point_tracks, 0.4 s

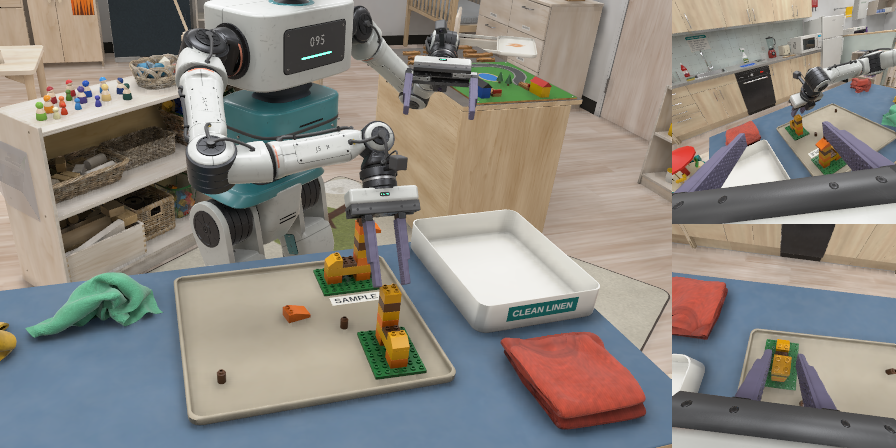R 99 99 1146, 11 98 -14, -97 7 -22, 41. L 222 -246 1373, -15 74 -65, -99 -10 12, 128. Base. Camera 783, 4 -88 -48
0: (382.2, 212.7, 1.163)
1: (406.3, 276.7, 1.153)
2: (373.7, 279.9, 1.139)
10: (440.4, 75.8, 1.452)
11: (403.5, 105.9, 1.382)
12: (472.7, 111.4, 1.365)
base: (0.000, 0.000, 0.000)

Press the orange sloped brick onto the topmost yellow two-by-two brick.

0: (340.9, 208.0, 1.197)
1: (375.1, 266.8, 1.181)
2: (331.9, 273.3, 1.155)
10: (440.3, 75.8, 1.452)
11: (403.5, 105.9, 1.382)
12: (472.7, 111.5, 1.365)
